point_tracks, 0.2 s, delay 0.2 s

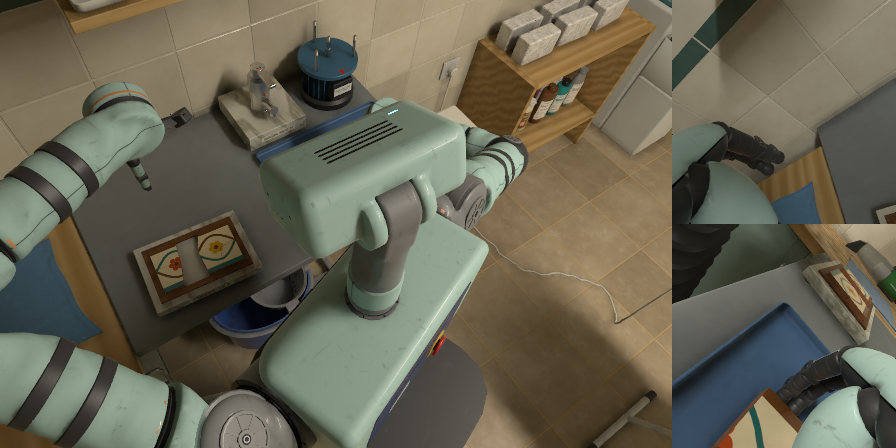R 28 -97 1244, -6 54 84, -81 47 -36, 47, tips 13 9 104, 17 69 105, 4 69 105. L -327 -86 766, -5 53 84, 80 53 -29, 81, tips 13 10 103, 18 -89 104, 3 -90 105. Base. Camera 1016, 5 -53 -84
0: (350.4, 152.5, 1.143)
1: (356.8, 178.3, 1.256)
2: (335.4, 190.1, 1.231)
3: (0.013, 0.009, 0.104)
4: (0.017, 0.069, 0.105)
5: (0.004, 0.069, 0.105)
10: (95.0, 111.2, 0.665)
11: (145.3, 184.1, 0.752)
12: (101.5, 151.5, 0.781)
13: (0.013, 0.010, 0.103)
14: (0.018, -0.089, 0.104)
15: (0.003, -0.090, 0.105)
base: (0.000, 0.000, 0.000)

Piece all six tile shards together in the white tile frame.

0: (349.6, 147.5, 1.126)
1: (353.8, 175.5, 1.236)
2: (336.9, 184.5, 1.218)
3: (0.014, 0.025, 0.102)
4: (0.017, 0.060, 0.104)
5: (0.003, 0.063, 0.104)
10: (95.0, 111.2, 0.665)
11: (145.3, 184.0, 0.752)
12: (101.4, 151.5, 0.781)
